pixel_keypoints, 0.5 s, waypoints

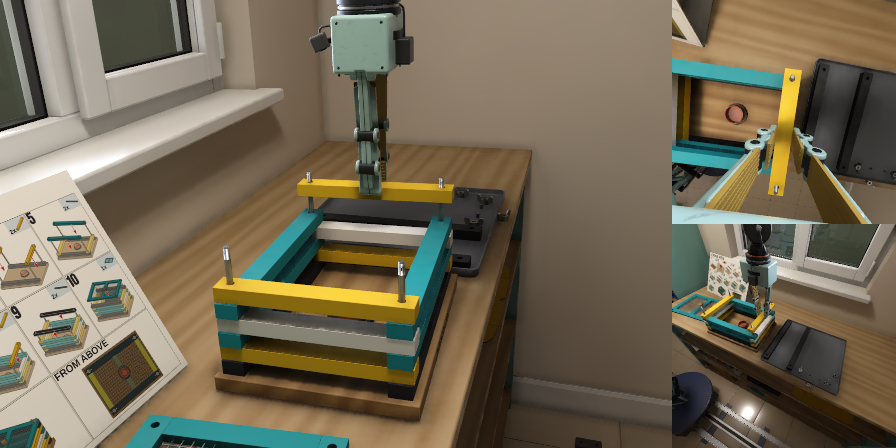R 58 -75 997, 5 93 37, 29 -37 88, 29. Base. Camera 492, -5 -93 -37

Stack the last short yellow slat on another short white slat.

R534343513535461520539451505 B500500500
